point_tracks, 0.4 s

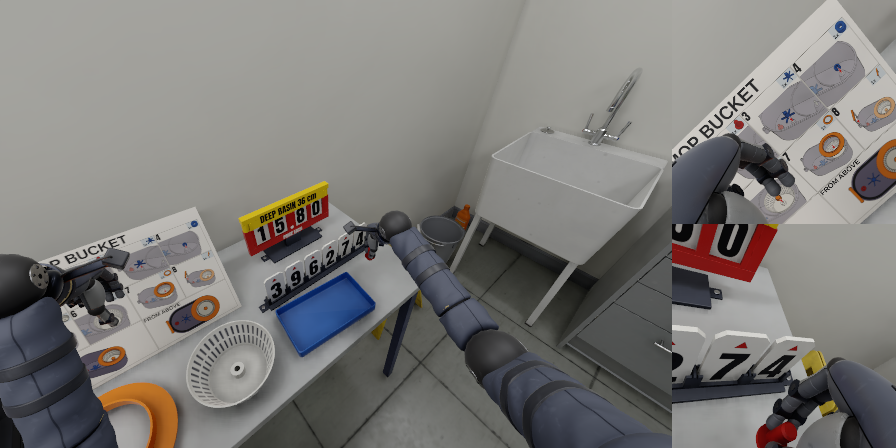R 105 85 832, -7 76 65, -2 -65 76, 7, tips 15 36 124, 24 58 125, 6 58 125, -10 40 60, -21 40 54. L -420 156 516, 1 76 65, 49 56 -67, 47, tips 15 -16 124, 24 -78 125, 6 -78 125, -10 -40 66, -21 -38 59. Base. Camera 675, 0 -76 -65
0: (376.1, 220.8, 0.754)
1: (370.2, 254.4, 0.822)
2: (369.1, 247.9, 0.842)
3: (0.015, 0.036, 0.124)
4: (0.024, 0.058, 0.125)
5: (0.006, 0.058, 0.125)
6: (-0.010, 0.040, 0.060)
7: (-0.021, 0.040, 0.054)
10: (71.7, 263.2, 0.438)
11: (110.6, 320.1, 0.493)
12: (112.6, 292.8, 0.538)
13: (0.015, -0.016, 0.124)
14: (0.024, -0.078, 0.125)
15: (0.006, -0.078, 0.125)
16: (-0.010, -0.040, 0.066)
17: (-0.021, -0.038, 0.059)
base: (0.000, 0.000, 0.000)

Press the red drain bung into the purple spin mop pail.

0: (346.9, 218.0, 0.694)
1: (343.0, 253.7, 0.763)
2: (342.2, 248.5, 0.779)
3: (0.016, 0.048, 0.120)
4: (0.023, 0.051, 0.123)
5: (0.005, 0.051, 0.122)
6: (-0.010, 0.041, 0.057)
7: (-0.021, 0.040, 0.052)
10: (71.4, 263.3, 0.438)
11: (110.3, 320.2, 0.493)
12: (112.4, 292.8, 0.538)
14: (0.024, -0.079, 0.125)
17: (-0.021, -0.039, 0.059)
